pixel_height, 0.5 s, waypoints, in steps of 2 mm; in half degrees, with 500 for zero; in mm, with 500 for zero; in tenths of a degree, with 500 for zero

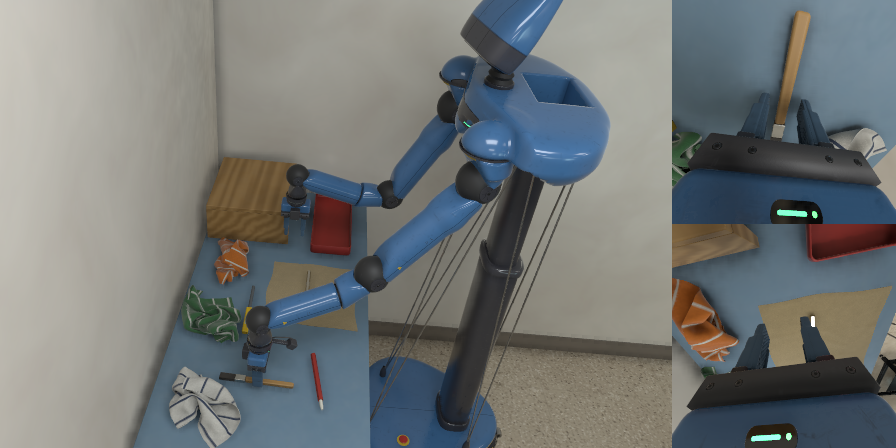R -37 1258 1668, 0 100 0, 100 0 -2, 45. L -101 1375 1128, 0 100 0, -10 0 -100, 41. Base. Camera 2245, 5 59 81, 100 -9 0

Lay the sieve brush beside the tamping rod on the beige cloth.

R293230494500500500500 L258379426500500500500 B499500500
